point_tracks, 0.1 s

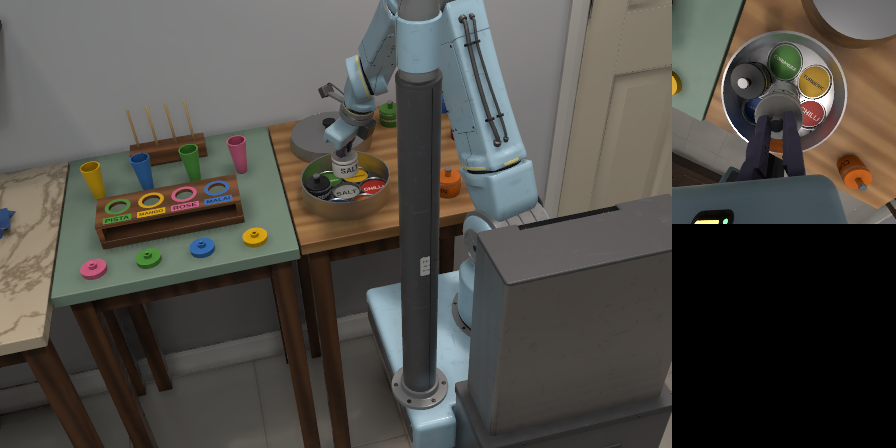R 22 -163 1491, -20 62 76, 58 -55 60, 14. Base. Camera 1798, -8 -77 -63
0: (357.9, 103.2, 1.400)
1: (340.7, 149.8, 1.481)
2: (350.0, 141.9, 1.501)
base: (0.000, 0.000, 0.000)

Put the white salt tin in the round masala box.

0: (357.6, 106.1, 1.405)
1: (342.4, 150.7, 1.490)
2: (347.8, 146.1, 1.502)
